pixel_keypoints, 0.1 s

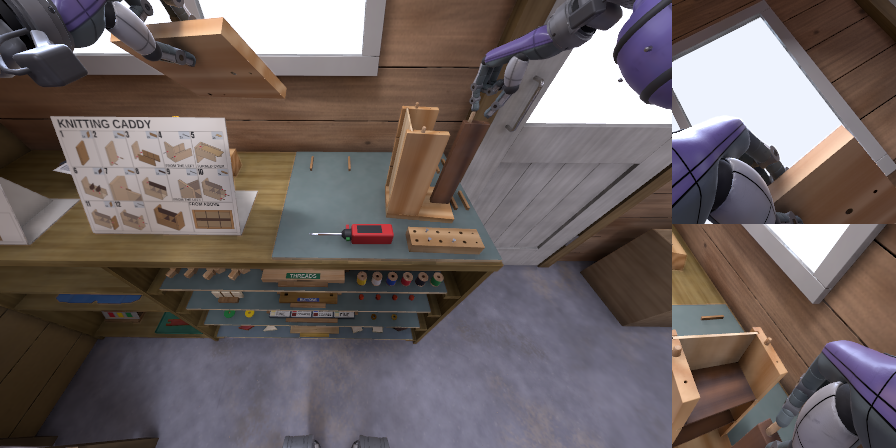R 306 -242 466, -1 64 77, -49 -67 56, 7, tips 15 31 125, 15 62 125, 6 44 74, -10 40 66. L -198 -237 295, 21 -13 97, -18 97 17, 12, tips 15 -33 125, 23 -60 125, 5 -60 125, -11 -43 56. Base. Head 1 49. Camera 501, 0 -66 -75

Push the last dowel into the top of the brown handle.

R674234538648343525634334532t500499500i500500500m500500499r500500500 L223112501350242497351218504t504463483i498515494m500518490r500500500 B500500500
